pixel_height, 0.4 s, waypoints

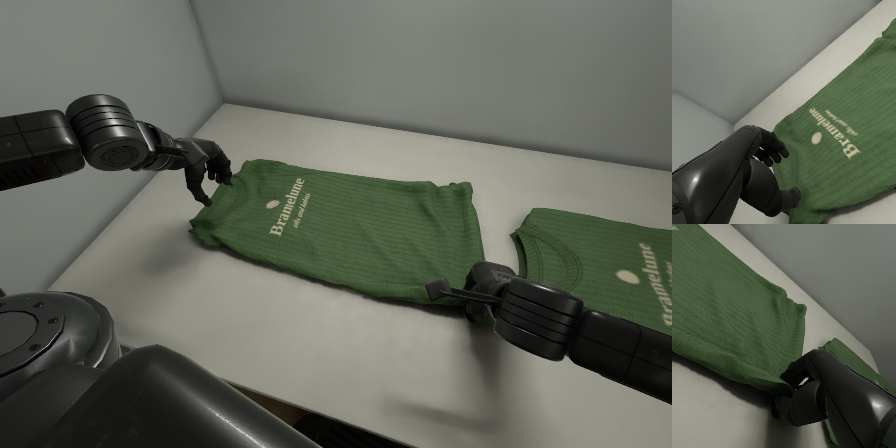R 226 532 235, 0 100 -1, 29 1 96, 2, tips 16 42 122, 21 59 125, 4 58 124, -12 55 122, -27 56 109. L -242 424 425, 0 100 0, -30 0 -95, 44, tips 15 -17 124, 21 -76 125, 4 -76 125, -13 -77 122, -28 -79 109. Base. Head 29 49. Camera 556, -2 78 62, 100 3 0

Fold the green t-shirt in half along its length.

R470303024500500500498t502518492i499487495m500495498r500499500 L207196121499500501495t500495500i500503500m500502500r500502500l500502500
